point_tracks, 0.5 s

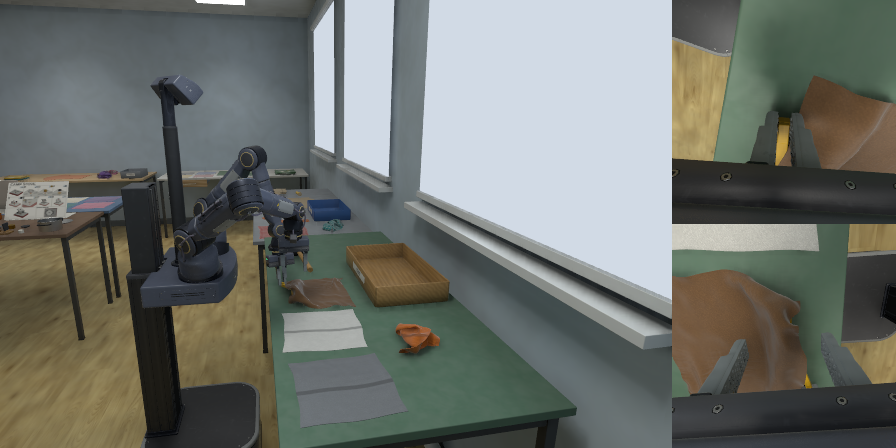R -157 169 1537, 0 97 26, -98 5 -19, 70. L -228 247 1724, 8 99 7, 90 -10 42, 11. Base. Camera 688, 0 -97 -25
0: (292.5, 237.2, 1.506)
1: (305.2, 266.8, 1.545)
2: (281.4, 268.5, 1.529)
10: (278.6, 253.2, 1.715)
11: (284.7, 280.6, 1.730)
12: (277.6, 281.8, 1.717)
base: (0.000, 0.000, 0.000)

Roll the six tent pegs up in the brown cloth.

0: (292.5, 237.2, 1.506)
1: (305.2, 266.8, 1.545)
2: (281.4, 268.5, 1.528)
10: (279.0, 250.6, 1.703)
11: (284.4, 277.9, 1.725)
12: (277.8, 279.0, 1.713)
